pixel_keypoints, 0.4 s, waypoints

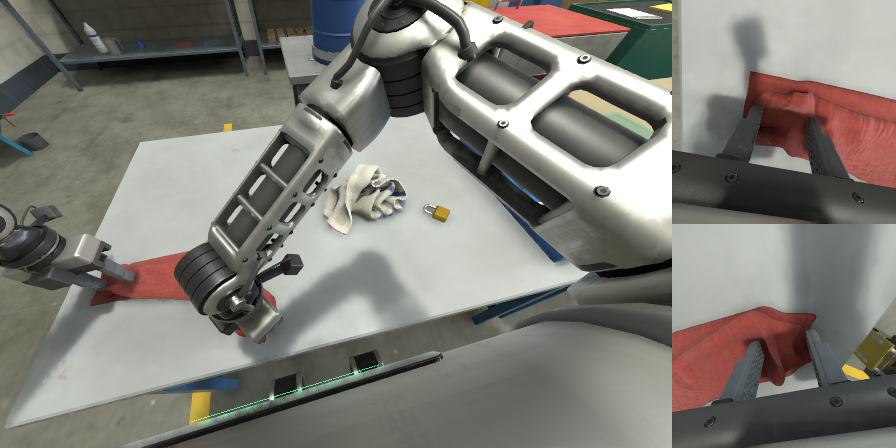R -142 170 415, -7 54 84, 75 58 -32, 46. L -454 114 455, 8 56 82, 96 -27 9, 45. Base. Head -14 54. Camera 454, 0 -59 -81

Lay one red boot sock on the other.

R401600450410610463433649461 L198533459289569468252584467 B500500500
